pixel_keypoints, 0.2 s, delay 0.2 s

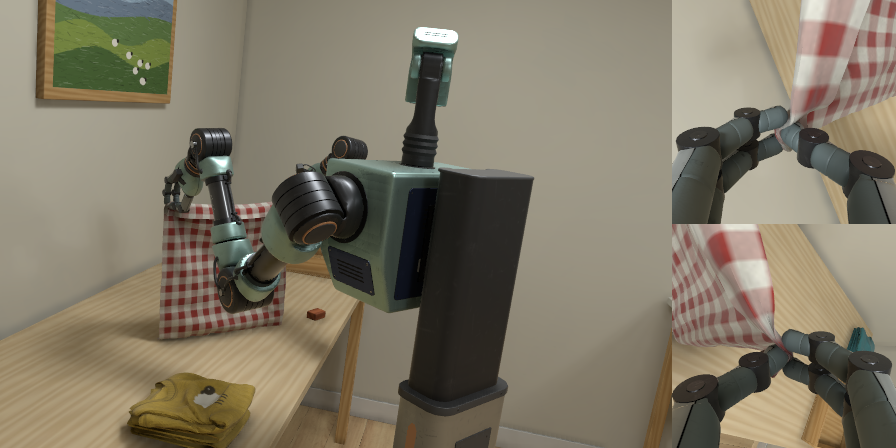R -116 -61 1731, -65 53 55, -21 -81 54, 0, tips 0 -6 142, 12 6 145, -12 6 144. L -390 -51 1509, -52 51 68, 38 85 -36, 0, tips 0 6 143, 12 -6 144, -12 -7 144. Base. Camera 646, 12 -97 -19

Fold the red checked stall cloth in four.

R483428501457470500455461500t500518489i500485493m500485493 L354425500338474499334460501t500482489i500514493m500514494 B500500500
